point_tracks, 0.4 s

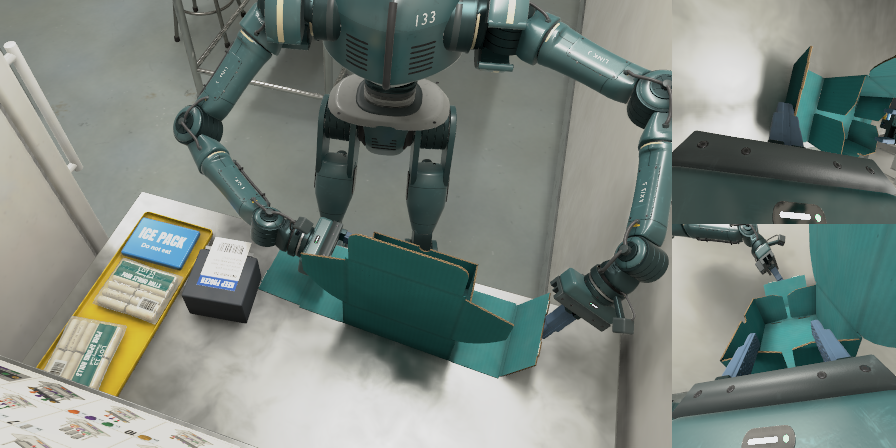R 60 81 1071, 93 36 -9, -35 75 -56, 73. L 375 191 1017, -55 64 53, -82 -54 -19, 0. Base. Camera 1005, -1 -60 -80
0: (308.2, 242.5, 1.081)
1: (374.1, 246.9, 1.097)
2: (358.7, 285.6, 1.044)
10: (596.1, 290.3, 0.953)
11: (538.9, 326.1, 1.015)
12: (547.2, 331.7, 1.019)
base: (0.000, 0.000, 0.000)

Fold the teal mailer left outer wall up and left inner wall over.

0: (308.2, 243.9, 1.085)
1: (373.7, 248.3, 1.102)
2: (358.3, 287.1, 1.050)
10: (582.2, 291.4, 0.965)
11: (526.0, 326.5, 1.026)
12: (534.9, 332.5, 1.030)
